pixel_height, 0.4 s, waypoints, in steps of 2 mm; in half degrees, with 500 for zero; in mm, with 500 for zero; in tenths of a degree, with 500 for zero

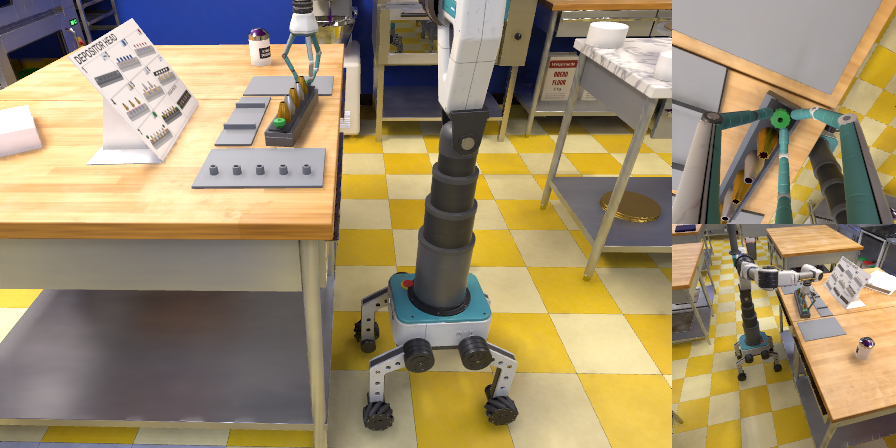R -100 469 1499, 0 100 0, 98 0 -18, 28, tips 0 -25 198, 16 9 197, -16 9 197. Base. Camera 1438, -1 56 83, 100 2 0

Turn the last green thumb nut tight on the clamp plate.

R304080484500407500516t500498503i509505504m489506503 B500499500
